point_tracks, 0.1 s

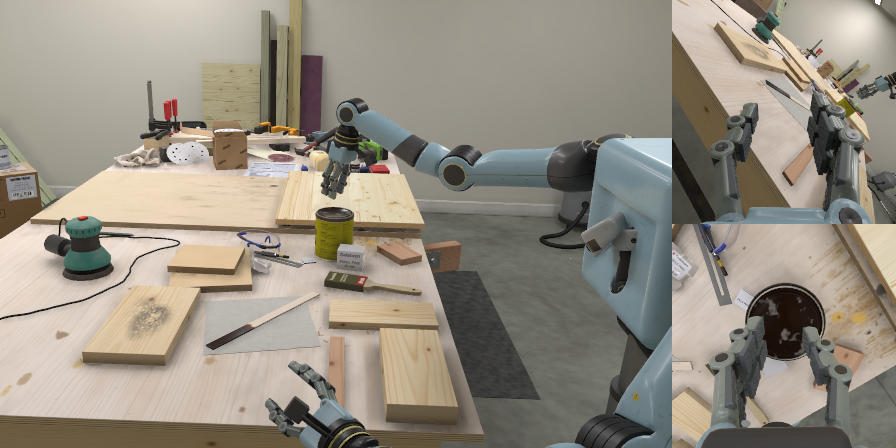R -4 -89 1677, -21 87 44, 61 -24 76, 37. L -72 243 896, -56 -28 78, 65 -73 20, 50. Camera 660, 3 -94 -33
0: (342.7, 150.6, 1.624)
1: (327.0, 192.9, 1.656)
2: (339.6, 188.8, 1.699)
10: (331.3, 432.6, 0.802)
11: (301.6, 369.6, 0.903)
12: (270.2, 407.0, 0.889)

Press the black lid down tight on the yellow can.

0: (348.0, 141.2, 1.609)
1: (325.8, 184.7, 1.627)
2: (347.3, 178.2, 1.701)
10: (331.3, 432.6, 0.803)
11: (301.6, 369.7, 0.903)
12: (270.2, 407.1, 0.889)
